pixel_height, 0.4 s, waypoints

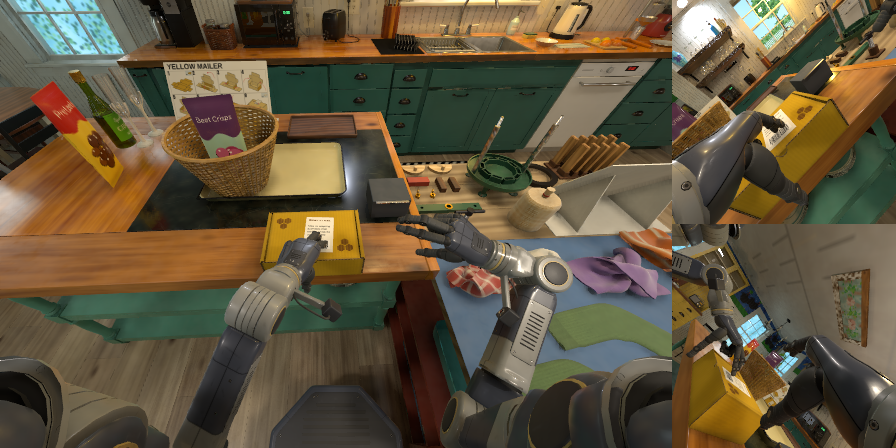R 161 402 301, -76 45 47, -52 -85 -2, 96, tips 15 -12 123, 24 106 124, 6 106 125, -10 40 66, -21 39 60. L -52 499 298, 9 94 34, -26 35 -90, 96, tips 15 12 123, 24 -106 124, 6 -106 125, -10 -40 66, -21 -39 60. Base. Head 0 49. Camera 577, 0 76 65, 100 0 0

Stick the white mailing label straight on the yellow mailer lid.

R412239175t500500501i500500500m500501501r500500499l500500500 L316267063t500500500i500499500m500500500l500500500 B500500500 E500500
